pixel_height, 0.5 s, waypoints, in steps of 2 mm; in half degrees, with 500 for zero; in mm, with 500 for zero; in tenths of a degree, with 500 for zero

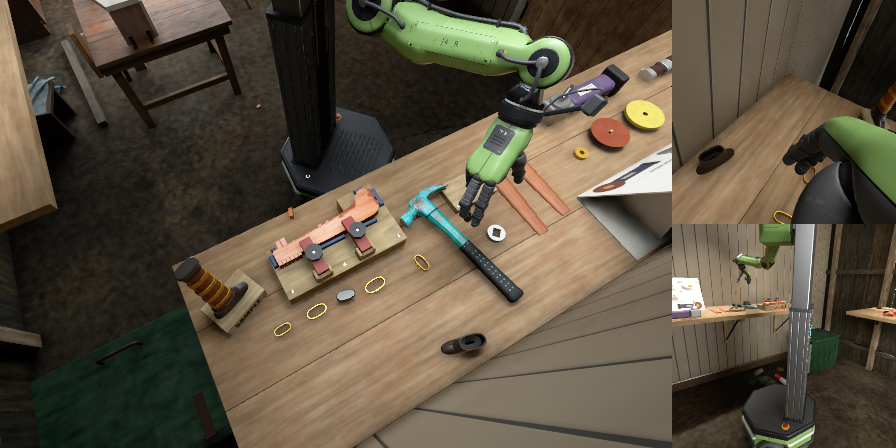R 278 560 317, 28 94 -18, -77 11 -62, 96, tips 15 -12 123, 24 106 124, 6 106 125, -10 40 66. Base. Camera 1623, -1 90 43, 100 1 0

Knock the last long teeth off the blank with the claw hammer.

R483212504t500500500i499500500m500500500r500501500 B500500500
